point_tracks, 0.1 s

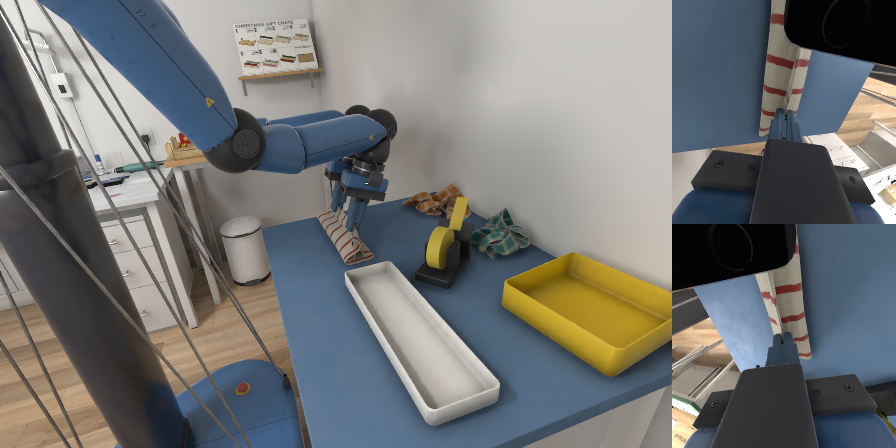R 38 3 783, -23 92 33, 93 11 34, 2. L 2 -46 899, -23 92 33, -93 -12 -34, 2. Base. Camera 397, -10 -90 -42
0: (365.1, 174.2, 0.743)
1: (347.1, 223.8, 0.779)
2: (356.1, 224.9, 0.786)
10: (347.0, 161.3, 0.860)
11: (332.0, 204.9, 0.895)
12: (339.8, 206.0, 0.903)
base: (0.000, 0.000, 0.000)

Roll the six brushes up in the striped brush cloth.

0: (369.9, 176.1, 0.748)
1: (351.2, 225.2, 0.782)
2: (359.0, 226.3, 0.789)
10: (351.1, 162.7, 0.864)
11: (335.2, 205.9, 0.898)
12: (342.6, 207.2, 0.906)
